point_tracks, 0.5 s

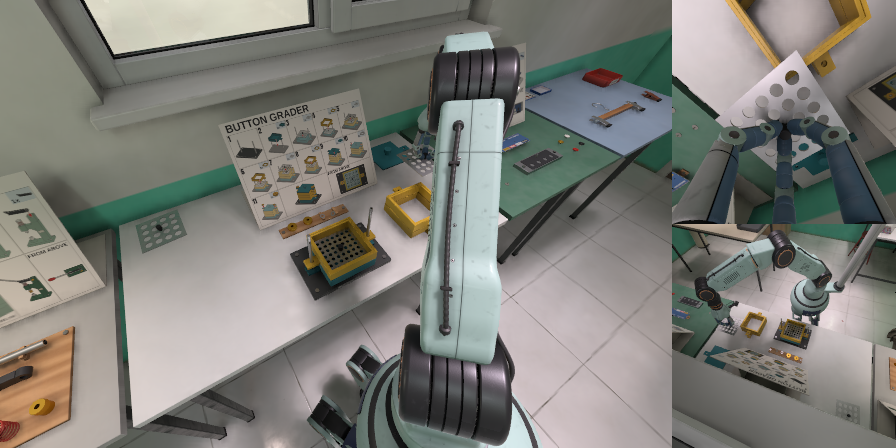R 273 -212 831, 1 64 77, -79 -47 40, 7, tips 0 -10 146, 11 6 146, -9 6 145. Base. Camera 631, 0 -64 -77
0: (435.7, 116.1, 0.738)
1: (428.9, 154.9, 0.825)
2: (420.9, 151.7, 0.836)
3: (0.000, -0.010, 0.146)
4: (0.011, 0.006, 0.146)
5: (-0.009, 0.006, 0.145)
base: (0.000, 0.000, 0.000)

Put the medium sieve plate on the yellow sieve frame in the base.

0: (418.5, 114.1, 0.649)
1: (417.6, 159.6, 0.730)
2: (400.3, 152.9, 0.751)
3: (0.000, 0.017, 0.126)
4: (-0.024, -0.014, 0.114)
5: (0.023, -0.013, 0.114)
